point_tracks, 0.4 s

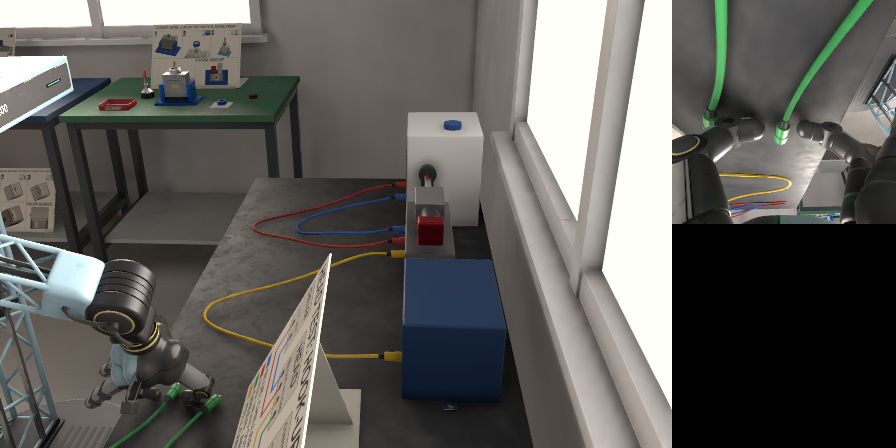R -281 294 1126, 6 69 72, -99 -8 15, 34, tips 0 -33 157, 30 125 157, 0 24 160, -30 125 157. Camera 749, -4 -90 -43
0: (150.2, 358.7, 1.039)
1: (184.0, 399.1, 1.122)
2: (153.6, 395.3, 1.130)
3: (0.000, -0.033, 0.157)
4: (0.030, 0.125, 0.157)
5: (0.000, 0.024, 0.160)
6: (-0.030, 0.125, 0.157)

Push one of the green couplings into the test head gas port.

0: (149.9, 361.2, 1.041)
1: (179.3, 400.8, 1.125)
2: (156.4, 397.8, 1.131)
3: (0.000, -0.027, 0.157)
5: (0.000, 0.016, 0.160)
